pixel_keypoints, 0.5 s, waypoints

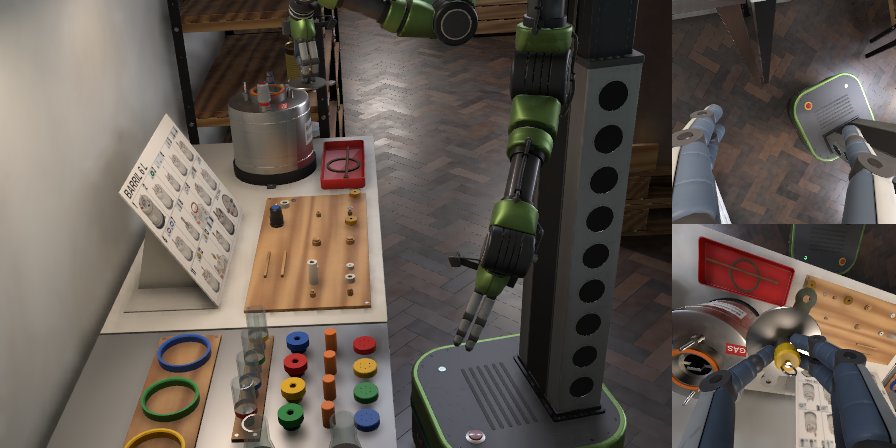R -72 -360 1891, 8 91 40, 34 35 -87, 14, tips 0 -16 145, 12 15 146, -12 15 147. L 259 170 1471, -20 74 65, 35 -56 75, 126, tips 0 75 145, 12 -74 147, -12 -74 147. Base. Camera 868, -6 -88 -47

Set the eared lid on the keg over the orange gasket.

R427173550432244546435246553t500515494i500487495m500487495 L657567500644597500627672500 B500500500
